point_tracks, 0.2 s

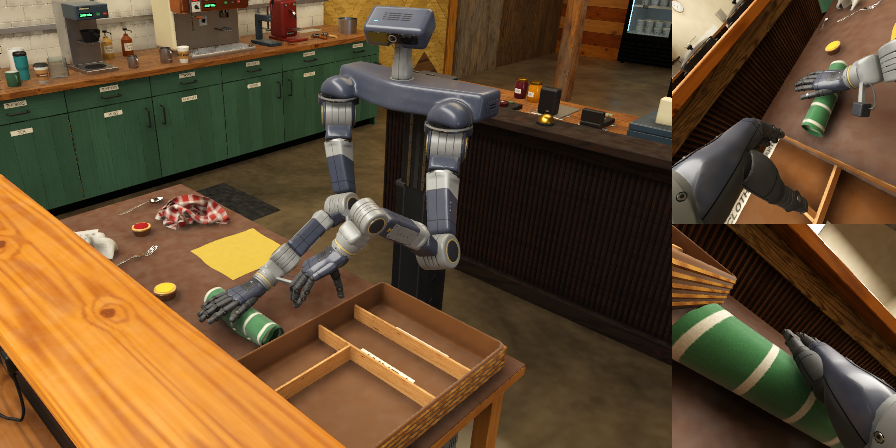R -272 278 1607, -34 94 9, -63 -15 -76, 30, tips 56 103 75, 27 144 97, 4 153 102, -17 145 97, -40 123 85. L -42 171 1444, 0 90 45, 99 -7 15, 94, tips 15 8 124, 21 -102 126, 4 -101 126, -13 -102 122, -27 -97 106. Base. Camera 964, 0 -90 -44
0: (247.3, 285.8, 1.596)
1: (239.7, 327.8, 1.626)
2: (225.4, 327.4, 1.588)
3: (0.056, 0.103, 0.075)
4: (0.027, 0.144, 0.097)
5: (0.004, 0.153, 0.102)
6: (-0.017, 0.145, 0.097)
7: (-0.040, 0.123, 0.085)
10: (317.0, 250.6, 1.391)
11: (340.9, 292.4, 1.453)
12: (293.8, 296.5, 1.436)
13: (0.015, 0.008, 0.124)
14: (0.021, -0.102, 0.126)
15: (0.004, -0.101, 0.126)
16: (-0.013, -0.102, 0.122)
17: (-0.027, -0.097, 0.106)
base: (0.000, 0.000, 0.000)

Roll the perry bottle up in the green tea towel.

0: (242.5, 289.0, 1.589)
1: (234.7, 331.0, 1.619)
2: (220.5, 330.7, 1.581)
3: (0.055, 0.104, 0.074)
4: (0.027, 0.143, 0.097)
5: (0.004, 0.153, 0.101)
10: (316.7, 250.7, 1.391)
11: (340.6, 292.5, 1.452)
12: (293.5, 296.6, 1.436)
13: (0.015, 0.007, 0.124)
17: (-0.028, -0.101, 0.104)
